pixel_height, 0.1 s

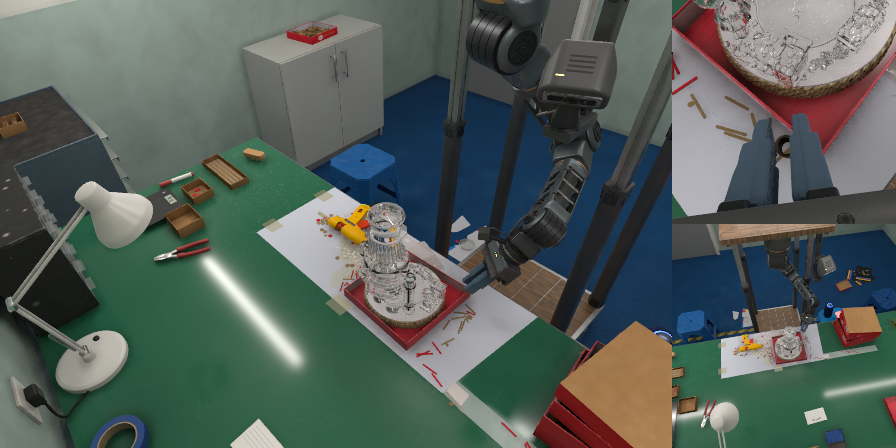R 262 845 703, -62 78 0, 1 0 100, 15. Camera 930, -6 66 75, 100 9 0

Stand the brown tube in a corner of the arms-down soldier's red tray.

R458277083501504499498
